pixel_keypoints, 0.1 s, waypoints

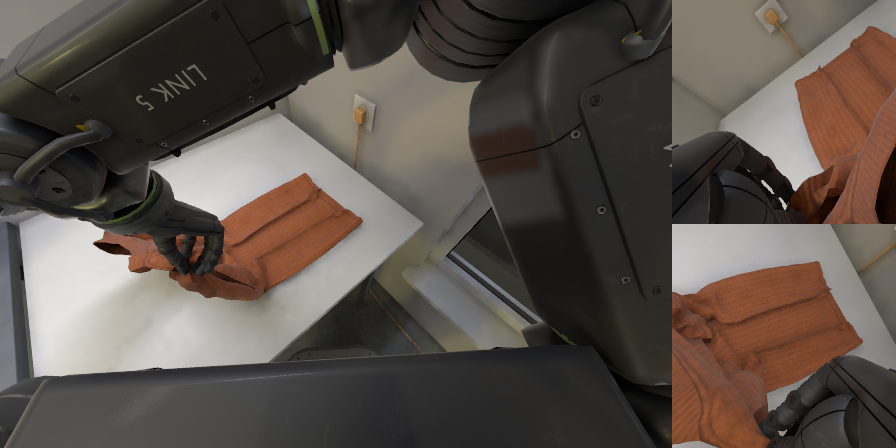R -206 55 313, -21 86 47, 37 -37 85, 0, tips 11 33 105, 22 40 105, 2 42 105, -10 38 102, -23 40 92. L -426 -9 432, -1 56 83, -55 69 -47, 0, tips 13 -34 105, 17 -49 104, 2 -43 107, -11 -39 102, -23 -40 91. Base. Head -3 56. Camera 1327, 0 -56 -83

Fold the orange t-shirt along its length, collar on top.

R344437503345564496361550509t503521491i495490496m501495497r500500500l500501500 L216421502t501480492i500506498m502510495r500499500l500500500 B500500500
